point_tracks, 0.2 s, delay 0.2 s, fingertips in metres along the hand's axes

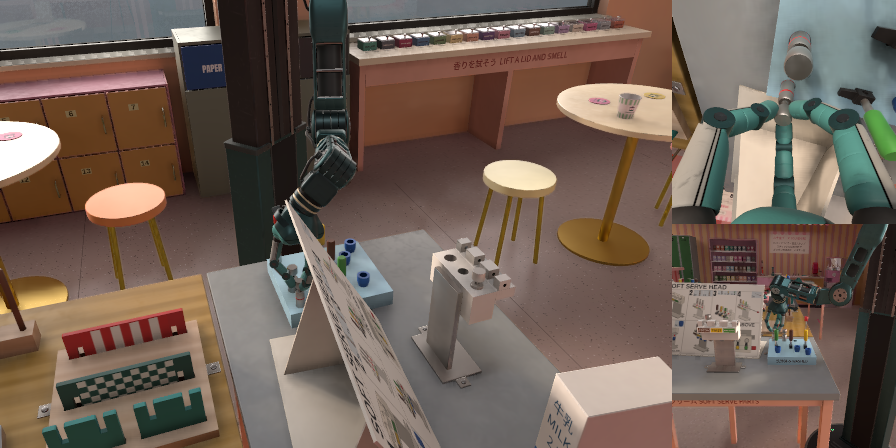R -73 115 1073, 0 94 34, 100 -1 4, 12, tips 0 -15 152, 13 7 152, -12 7 152. Base. Camera 750, 0 -86 -52
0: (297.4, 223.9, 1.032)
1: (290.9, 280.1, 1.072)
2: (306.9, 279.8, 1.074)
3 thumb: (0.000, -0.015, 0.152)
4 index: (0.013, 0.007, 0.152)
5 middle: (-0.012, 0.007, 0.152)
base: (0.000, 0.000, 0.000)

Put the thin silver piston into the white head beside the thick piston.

0: (298.6, 200.0, 1.020)
1: (296.4, 258.5, 1.057)
2: (306.6, 258.0, 1.059)
3 thumb: (0.000, 0.003, 0.142)
4 index: (-0.011, -0.007, 0.136)
5 middle: (0.010, -0.006, 0.137)
